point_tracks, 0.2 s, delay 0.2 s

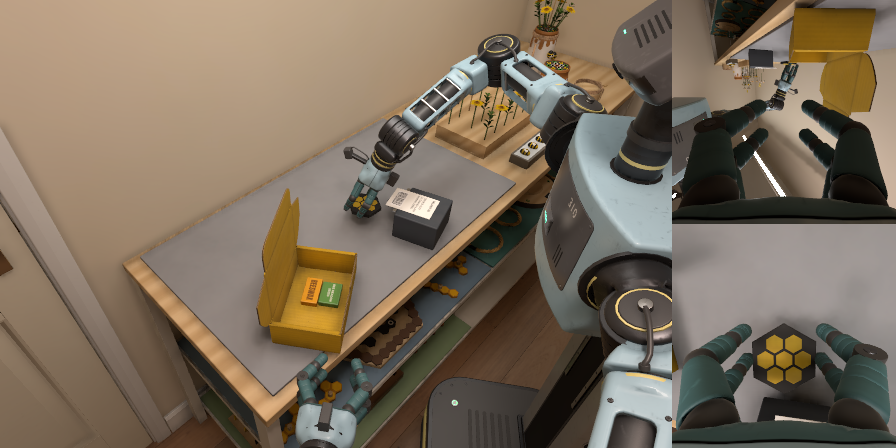R 58 -63 1190, -35 59 72, 32 -65 69, 66, tips 19 -41 131, 19 41 131, -19 43 131, -19 -43 131. L 3 232 739, 17 -54 82, -98 -12 13, 36, tips 19 26 131, 19 -26 131, -19 -26 131, -19 26 131. Base. Camera 846, 0 -73 -69
0: (378.2, 165.9, 1.103)
1: (353.1, 209.0, 1.161)
2: (363.0, 187.9, 1.220)
3: (0.019, -0.041, 0.131)
4: (0.019, 0.041, 0.131)
5: (-0.019, 0.043, 0.131)
6: (-0.019, -0.043, 0.131)
10: (322.1, 441.7, 0.641)
11: (319.8, 368.1, 0.743)
12: (354.8, 373.9, 0.736)
13: (0.019, 0.026, 0.131)
14: (0.019, -0.026, 0.131)
15: (-0.019, -0.026, 0.131)
16: (-0.019, 0.026, 0.131)
base: (0.000, 0.000, 0.000)

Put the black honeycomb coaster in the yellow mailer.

0: (364.4, 177.2, 1.010)
1: (342.9, 228.8, 1.054)
2: (342.4, 203.4, 1.117)
3: (0.019, -0.042, 0.131)
4: (0.019, 0.042, 0.131)
5: (-0.019, 0.032, 0.131)
6: (-0.019, -0.031, 0.130)
10: (322.0, 441.7, 0.641)
11: (319.7, 368.1, 0.743)
12: (354.7, 374.0, 0.736)
13: (0.019, 0.025, 0.131)
